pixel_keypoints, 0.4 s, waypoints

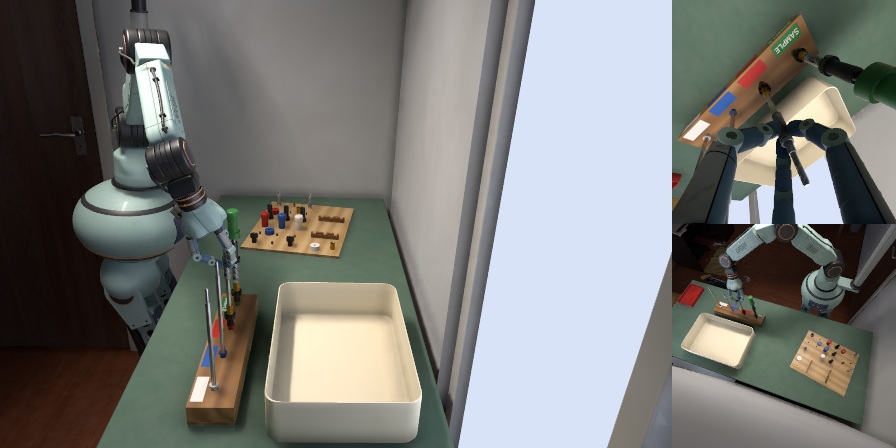R -242 79 1138, 30 81 51, 88 -44 17, 10, tips 0 -12 145, 11 6 146, -12 6 147. Base. Camera 776, 3 -91 -41

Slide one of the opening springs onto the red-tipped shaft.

R359526517385588520393580517t499503499i493496497m509496495 B500500500
